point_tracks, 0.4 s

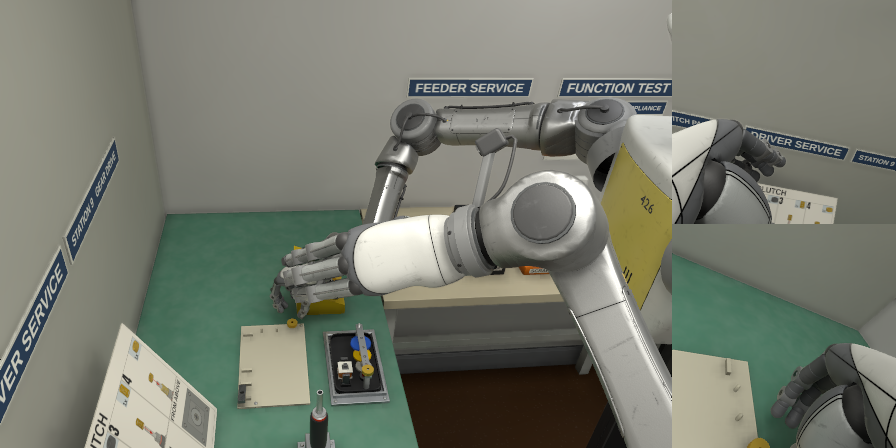R -104 201 1325, -6 81 58, -87 -33 37, 33, tips 15 26 134, 26 75 136, 7 75 135, -11 43 71. L 10 36 626, -35 17 92, 91 -18 38, 104, tips 9 10 133, 25 -112 135, 7 -113 135, -11 -113 131. Camera 1776, 4 -82 -56
0: (291.4, 269.4, 1.256)
1: (300.1, 312.8, 1.316)
2: (281.2, 304.2, 1.335)
3: (0.015, 0.026, 0.134)
4: (0.026, 0.075, 0.136)
5: (0.007, 0.075, 0.135)
6: (-0.011, 0.043, 0.071)
10: (392.4, 240.6, 0.515)
11: (392.8, 244.6, 0.649)
12: (292.1, 267.0, 0.602)
13: (0.009, 0.010, 0.133)
14: (0.025, -0.112, 0.135)
15: (0.007, -0.113, 0.135)
16: (-0.011, -0.113, 0.131)

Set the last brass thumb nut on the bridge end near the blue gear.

0: (291.7, 274.1, 1.263)
1: (300.1, 317.0, 1.322)
2: (281.3, 308.4, 1.342)
3: (0.015, 0.027, 0.134)
10: (392.7, 240.6, 0.515)
11: (393.0, 244.7, 0.649)
12: (292.3, 266.9, 0.602)
